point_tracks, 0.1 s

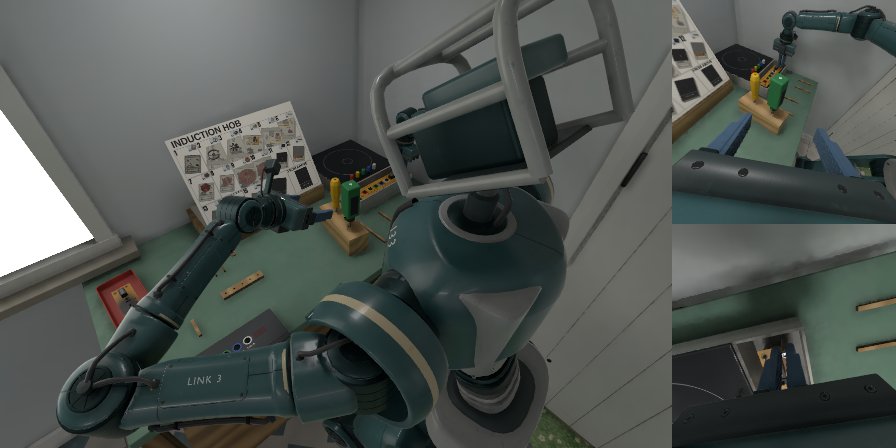R 243 -197 1231, 2 74 67, 63 51 -58, 8. L -57 -39 742, 52 -11 84, 81 37 -45, 86. Base. Camera 1488, -3 -74 -67
0: (403.4, 141.7, 1.151)
1: (396.9, 169.1, 1.239)
2: (402.4, 172.2, 1.223)
10: (273.8, 209.6, 0.641)
11: (328.7, 214.1, 0.718)
12: (292.2, 197.8, 0.766)
base: (0.000, 0.000, 0.000)

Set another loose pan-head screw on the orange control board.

0: (403.2, 141.1, 1.149)
1: (397.4, 169.1, 1.235)
2: (401.4, 171.3, 1.223)
10: (273.7, 209.3, 0.642)
11: (328.6, 213.8, 0.719)
12: (292.2, 197.6, 0.767)
